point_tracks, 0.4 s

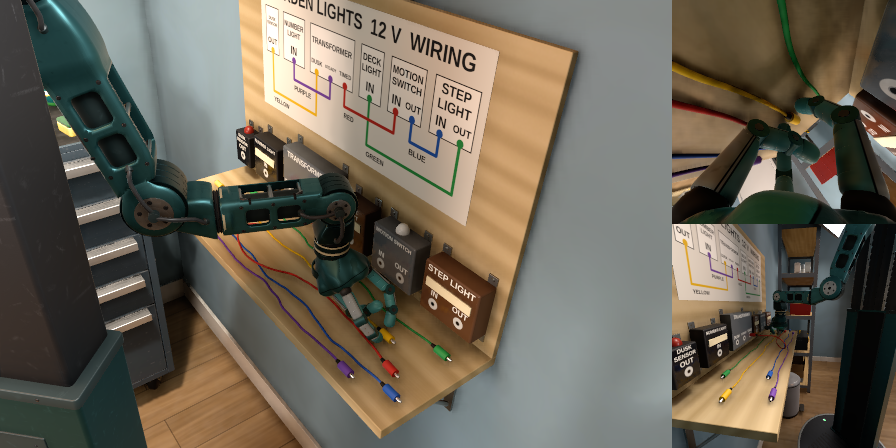R 68 176 968, 52 84 15, 67 -29 -68, 35, tips 0 30 106, 21 12 152, -21 12 153. Base. Camera 690, 3 -83 -56
0: (338.8, 268.0, 0.950)
1: (363.7, 329.4, 0.987)
2: (387.1, 324.1, 0.949)
3: (0.000, 0.030, 0.106)
4: (0.021, 0.012, 0.152)
5: (-0.021, 0.012, 0.153)
base: (0.000, 0.000, 0.000)

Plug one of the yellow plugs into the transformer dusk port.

0: (338.8, 267.9, 0.950)
1: (368.0, 328.2, 0.980)
2: (382.5, 324.9, 0.957)
3: (0.000, 0.030, 0.107)
4: (0.006, 0.004, 0.145)
5: (-0.006, 0.004, 0.146)
